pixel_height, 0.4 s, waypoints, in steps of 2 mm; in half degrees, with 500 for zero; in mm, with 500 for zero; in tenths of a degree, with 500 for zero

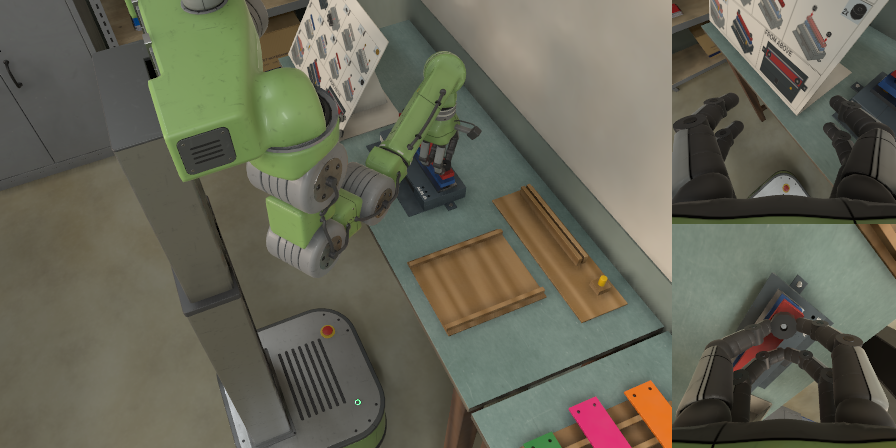R 153 1043 999, 0 100 0, -50 0 -86, 21, tips 17 -18 146, 18 19 146, -18 5 142, -18 -5 142. L -127 1044 1160, 25 62 75, 95 0 -32, 101, tips 18 59 146, 18 -58 147, -18 -58 146, -18 59 147. Base. Camera 1999, -6 78 62, 100 8 0

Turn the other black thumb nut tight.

R438159478500537500485t502524489i499467484m500482490r500519490 L318120478500500500501t500500500i500500500r500500500 B500500500
